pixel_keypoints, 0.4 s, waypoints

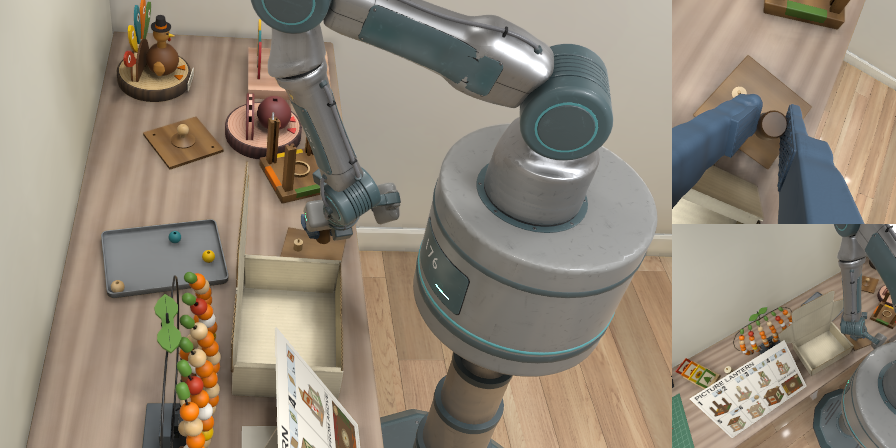R -12 6 1601, -14 21 97, 97 -15 18, 21. Base. Camera 1218, 10 -71 -70

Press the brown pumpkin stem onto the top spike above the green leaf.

R486454397473477407484477404 B500500500
